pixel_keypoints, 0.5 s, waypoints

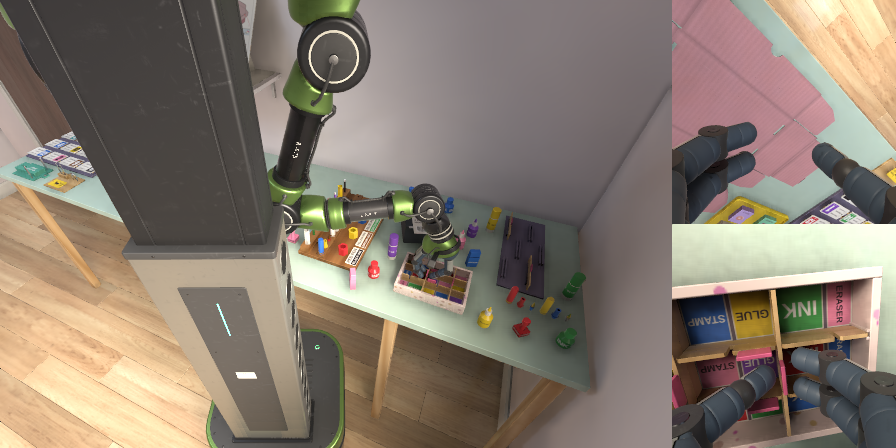R 251 133 963, -11 70 71, -90 -37 23, 11, tips 0 -15 145, 12 14 147, -12 14 147. L -645 -185 1107, -21 60 77, -95 7 -31, 39, tips 0 29 145, 12 -27 146, -12 -27 146. Base. Camera 792, -1 -74 -67

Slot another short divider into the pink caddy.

R623510472613560473599552475t500500500i500500500m500500500 L286366500283411499308411501t500500500i500500500m500500500 B500500500
